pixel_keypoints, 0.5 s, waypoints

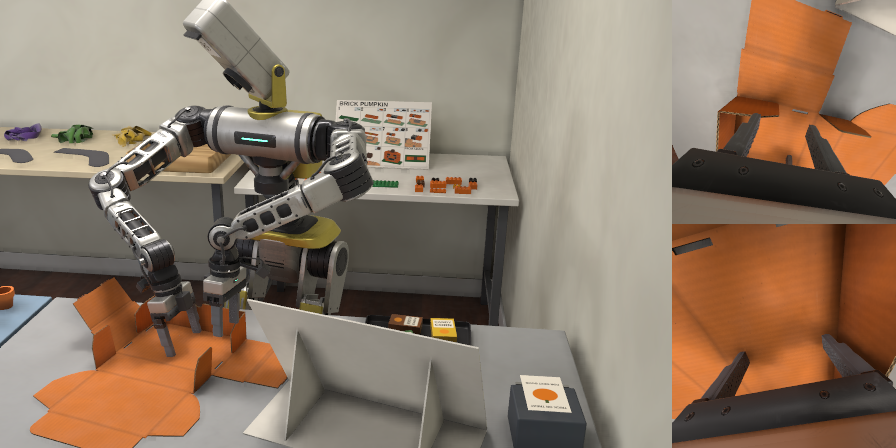R -351 265 1632, 21 94 28, 35 -34 88, 102. L -241 220 1560, -3 96 29, -33 27 -90, 64. Base. Camera 853, 0 -93 -36

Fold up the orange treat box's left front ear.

R334605504333697502363657506 L386559482373651467398628485 B500500500
